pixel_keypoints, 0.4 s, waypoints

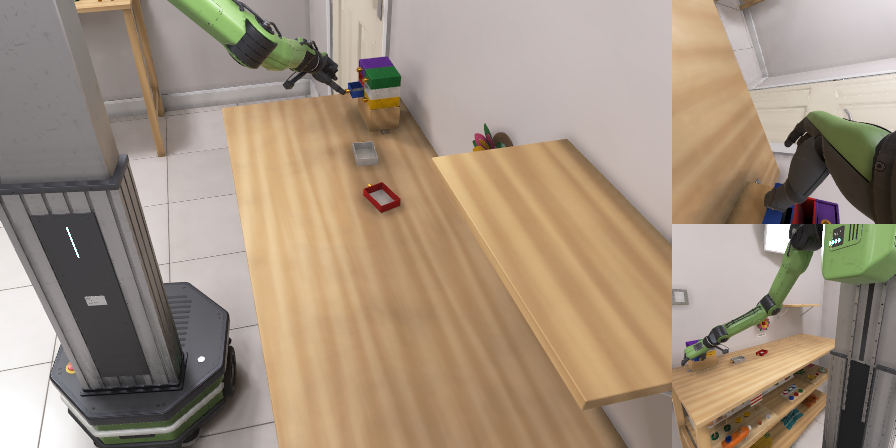R 4 -409 1725, 69 43 58, -23 -63 74, 49, tips 15 3 124, 15 91 126, 6 44 74, -10 40 66. Base. Camera 895, -1 -76 -65

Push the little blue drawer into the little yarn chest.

R481253504514294505509280501t500500500i500500500m500500500r500500500 B500500500
